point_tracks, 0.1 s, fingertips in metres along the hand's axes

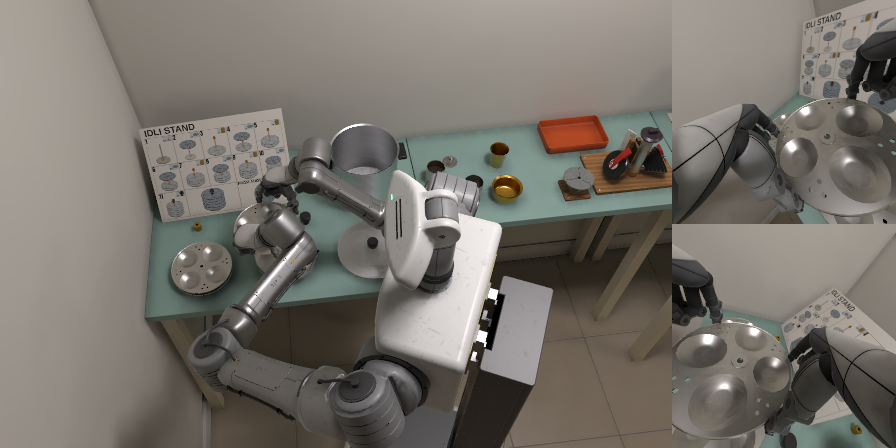R -164 -49 1749, -3 70 71, -93 -28 24, 63, tips 10 -3 134, 14 106 135, 7 47 76, -11 44 68. L -209 64 1671, 8 44 89, 97 18 -18, 65, tips 10 5 134, 14 -107 135, 7 -47 76, -11 -44 67. Base. Camera 1564, -5 -59 -81
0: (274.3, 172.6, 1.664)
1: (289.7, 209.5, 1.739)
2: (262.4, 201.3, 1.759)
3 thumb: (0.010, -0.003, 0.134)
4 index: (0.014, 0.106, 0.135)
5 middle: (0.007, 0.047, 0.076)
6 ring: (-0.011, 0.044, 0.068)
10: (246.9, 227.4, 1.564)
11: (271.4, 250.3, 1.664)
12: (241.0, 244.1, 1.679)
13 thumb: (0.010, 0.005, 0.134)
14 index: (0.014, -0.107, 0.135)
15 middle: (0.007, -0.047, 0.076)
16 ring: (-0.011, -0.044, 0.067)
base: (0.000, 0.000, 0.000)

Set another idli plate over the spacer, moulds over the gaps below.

0: (284.2, 173.3, 1.666)
1: (296.8, 209.7, 1.742)
2: (274.6, 202.7, 1.759)
3 thumb: (0.010, 0.001, 0.135)
4 index: (0.016, 0.101, 0.136)
10: (257.3, 226.2, 1.568)
11: (278.6, 248.6, 1.669)
12: (253.9, 243.1, 1.683)
13 thumb: (0.010, 0.000, 0.134)
14 index: (0.016, -0.102, 0.136)
15 middle: (0.007, -0.047, 0.077)
